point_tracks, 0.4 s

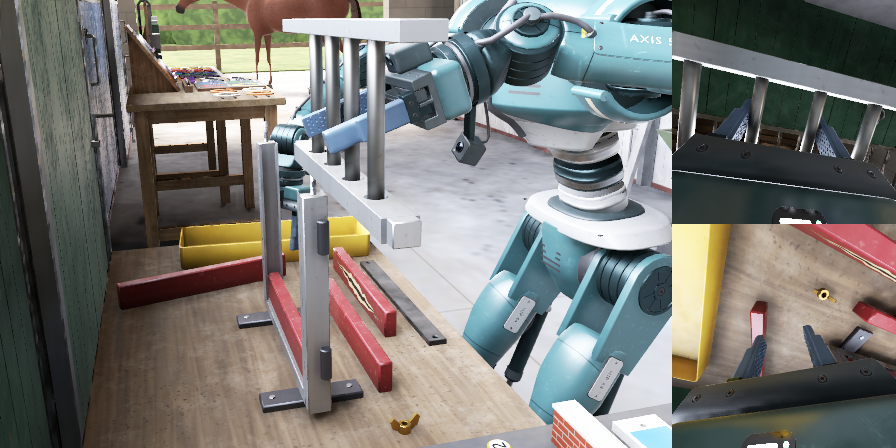R -108 35 1420, -7 97 22, 76 20 -62, 53. L -8 -86 632, -90 41 -12, 25 28 -93, 79. Base. Camera 552, -1 -95 -30
0: (286.2, 182.7, 1.393)
1: (270.7, 236.3, 1.442)
2: (295.7, 243.7, 1.397)
10: (441.3, 79.2, 0.646)
11: (339.7, 138.1, 0.586)
12: (313.8, 121.6, 0.678)
base: (0.000, 0.000, 0.000)

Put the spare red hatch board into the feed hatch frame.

0: (266.5, 179.5, 1.417)
1: (254.3, 230.5, 1.476)
2: (269.6, 240.2, 1.418)
10: (442.8, 76.5, 0.646)
11: (335.2, 130.9, 0.604)
12: (319.7, 121.4, 0.659)
